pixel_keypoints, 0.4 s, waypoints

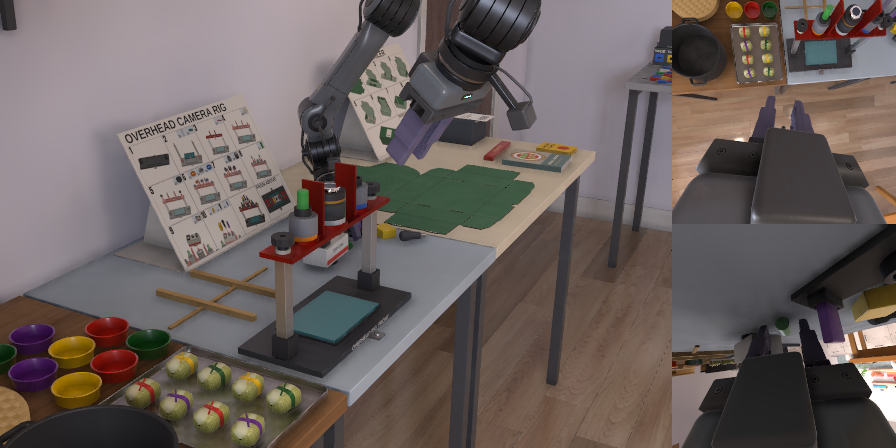R 18 24 1844, 23 92 -33, 94 -12 32, 42. L 88 -92 1044, -40 63 66, 70 -25 67, 25. Base. Camera 1480, 0 -93 -35

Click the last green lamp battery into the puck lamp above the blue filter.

R495441501501518504514516498 L620274501583379501559390501 B500500500
